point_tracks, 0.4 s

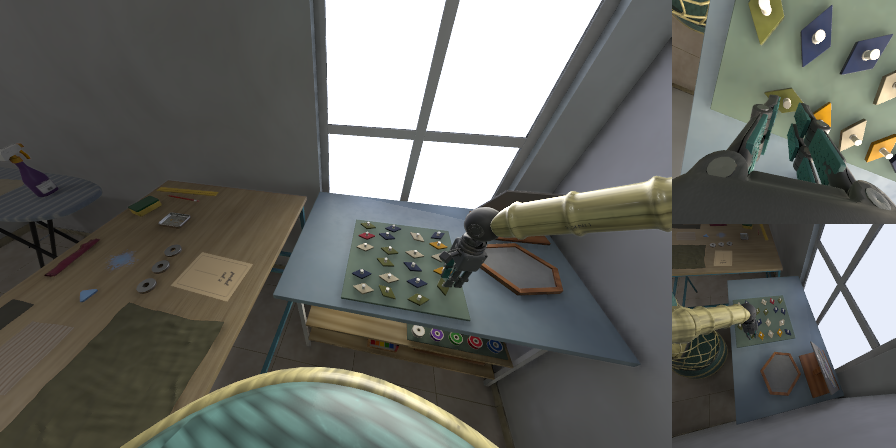R 371 173 723, 0 75 66, 5 -66 75, 23. Camera 670, 0 -75 -67
0: (465.8, 252.5, 0.643)
1: (453.6, 283.2, 0.707)
2: (449.1, 271.8, 0.739)

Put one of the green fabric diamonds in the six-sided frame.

0: (463.8, 256.5, 0.654)
1: (451.9, 286.3, 0.718)
2: (447.5, 275.0, 0.750)
